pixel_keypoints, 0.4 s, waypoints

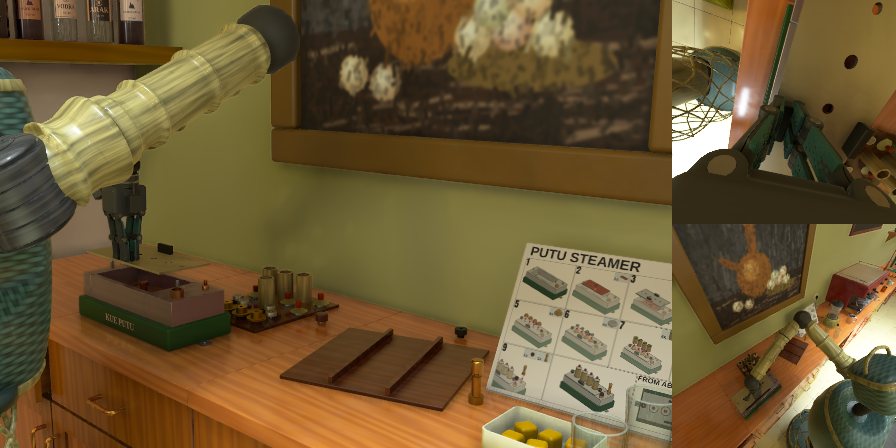R -462 61 1628, -2 98 18, 67 -12 73, 11. Base. Camera 536, 1 -98 -19

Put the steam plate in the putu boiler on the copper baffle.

R289468501287549504295547499 B500500500
